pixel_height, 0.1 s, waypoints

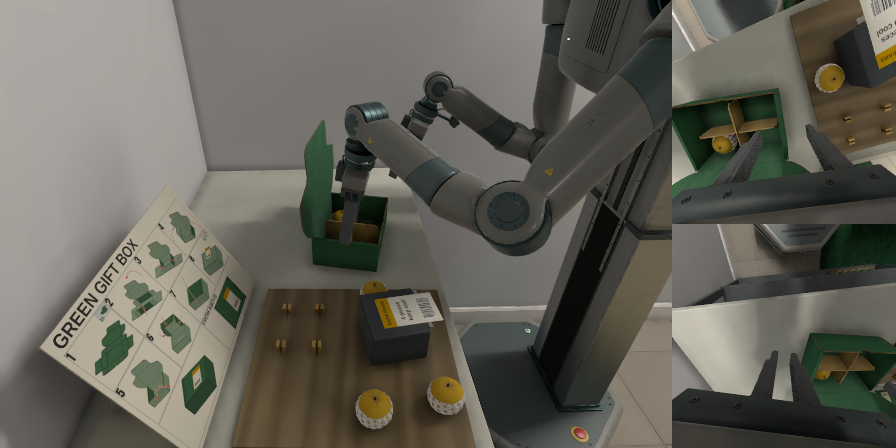R 160 574 1110, -39 92 -8, -20 -17 -96, 22. L 21 562 814, -13 99 3, -20 1 -98, 80. Base. Camera 689, -1 56 83, 100 1 0

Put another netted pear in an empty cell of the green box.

R393171116500499500500 L352246128500499500500 B500500500
